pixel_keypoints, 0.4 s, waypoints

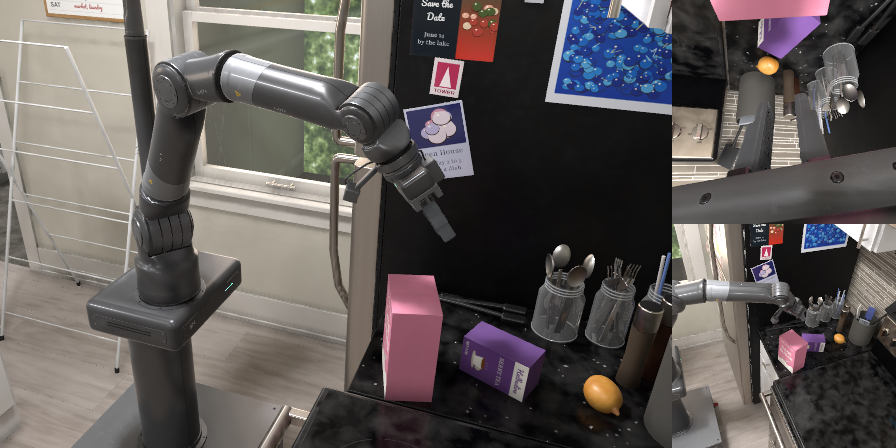R 171 8 921, 55 76 34, -14 -32 94, 22. Camera 704, 3 -90 -44

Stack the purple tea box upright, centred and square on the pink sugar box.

R606421513660516492611519528
